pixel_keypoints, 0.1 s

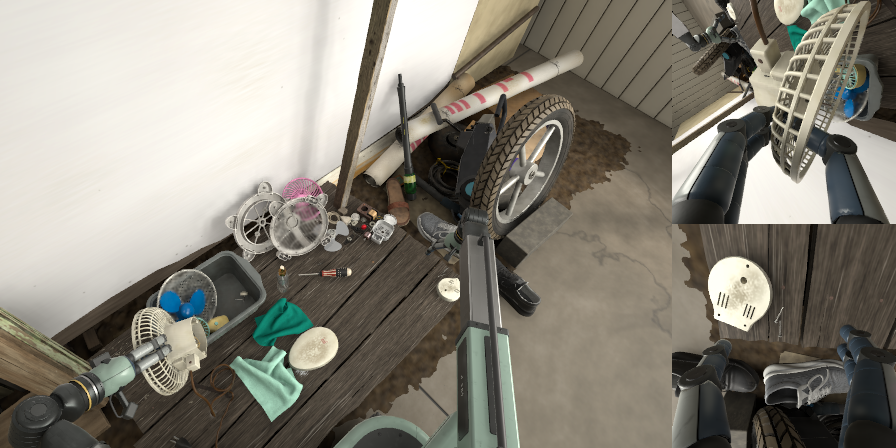R 368 123 1380, -8 56 83, -78 -55 29, 122, tips 0 -70 147, 12 69 148, -12 70 148. L -358 248 860, 42 -23 88, -78 41 48, 0, tips 0 8 144, 12 -5 146, -12 -6 146. Camera 1340, 8 -56 -82

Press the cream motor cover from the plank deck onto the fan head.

R622526500630574499591535501t500494498i500505498m500504498 L272728498322682498328678498t500470480i500527482m500528482
